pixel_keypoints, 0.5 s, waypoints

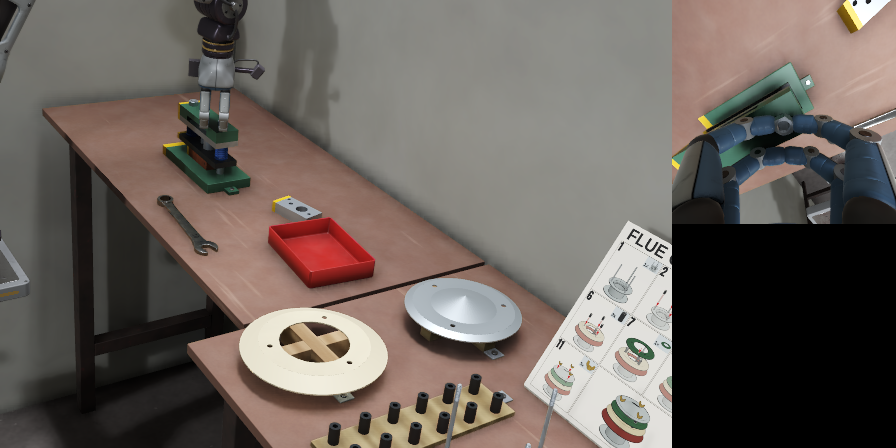R -241 -190 1804, -11 88 45, 9 46 -88, 13, tips 18 -14 130, 18 15 130, -18 6 128, -18 -5 127. Camera 1650, 10 -89 -45

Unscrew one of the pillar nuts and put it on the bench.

R384270493377356487384360498t500513492i500479488m500484490r500516490
